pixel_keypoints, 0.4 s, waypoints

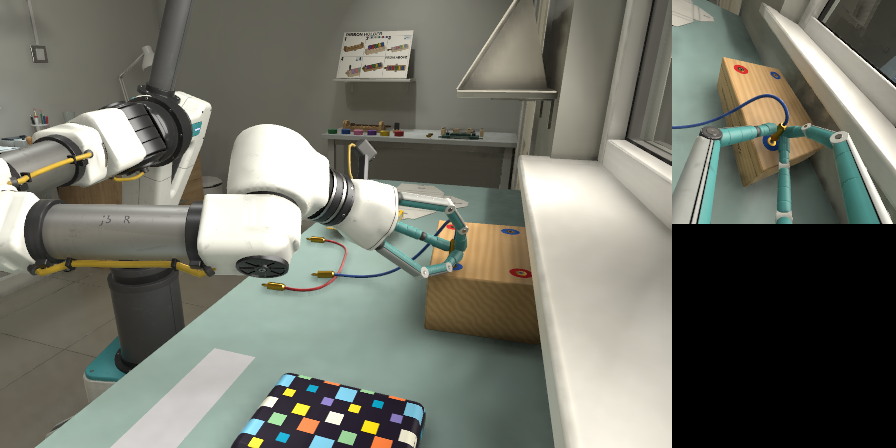R 161 34 607, 78 29 55, 50 23 -83, 5, tips 0 -17 198, 4 2 199, -4 2 199. Base. Camera 340, 0 -95 -32

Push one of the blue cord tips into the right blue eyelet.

R556500493607537502624550493t500513496i481490491m519490491 B500500500
